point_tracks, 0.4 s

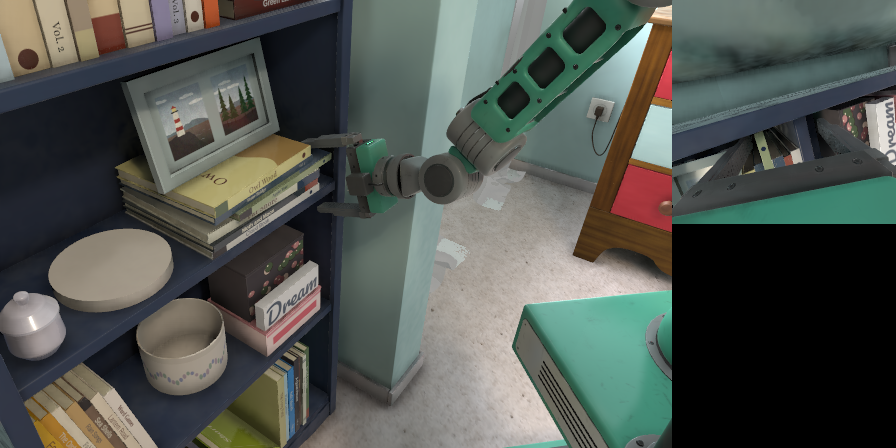R -32 -84 943, -76 -6 65, 24 90 36, 109. Camera 1152, 3 -83 -56
0: (371.8, 175.3, 0.865)
1: (307.6, 140.1, 0.919)
2: (325.9, 208.5, 0.966)

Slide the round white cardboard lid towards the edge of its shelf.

0: (371.1, 181.3, 0.871)
1: (307.5, 146.1, 0.926)
2: (325.6, 213.7, 0.972)
